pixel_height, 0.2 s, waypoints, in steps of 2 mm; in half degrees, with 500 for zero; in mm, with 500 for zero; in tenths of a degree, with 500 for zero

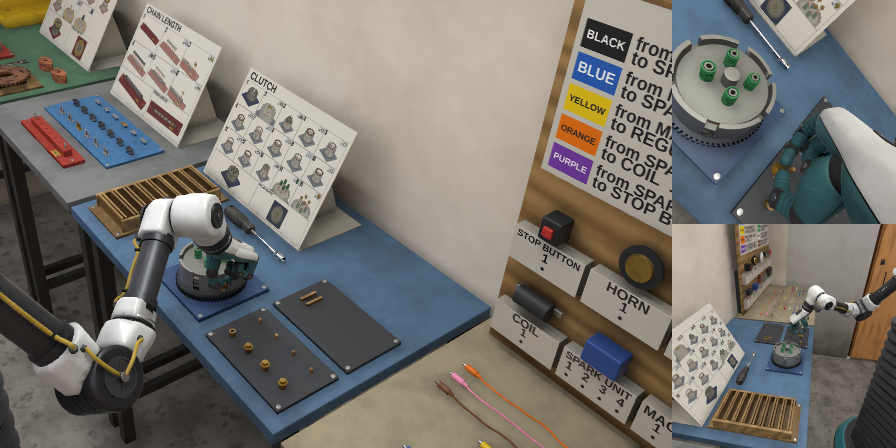R -150 899 1075, -8 99 -12, 58 15 80, 0, tips 18 35 106, 19 55 108, 6 45 62, -10 42 56, -22 42 51. Base. Camera 1852, 4 57 82, 100 -7 0

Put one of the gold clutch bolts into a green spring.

R222272485501461501501t500507496i501493496m500499501r500500500l500500500
